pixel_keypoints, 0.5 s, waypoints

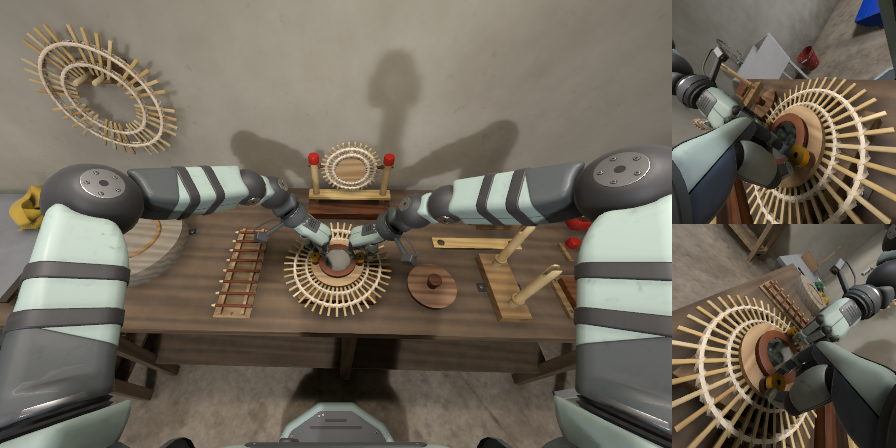R 61 82 670, -1 63 77, -98 -14 11, 9, tips 12 25 104, 15 55 106, 6 37 53, -9 36 47. L -46 74 678, 1 63 78, -96 -22 19, 0, tips 7 -34 101, 14 -46 105, 5 -37 53, -9 -36 46. Base. Head 0 50. Camera 648, 0 -63 -77

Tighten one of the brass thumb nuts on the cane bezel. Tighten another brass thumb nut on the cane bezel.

R527503498531549499517547499t500496500i500503500m500500500r500500500 L477502493471543495488549490t509521503i499483501m500501507r500502509 B500500500
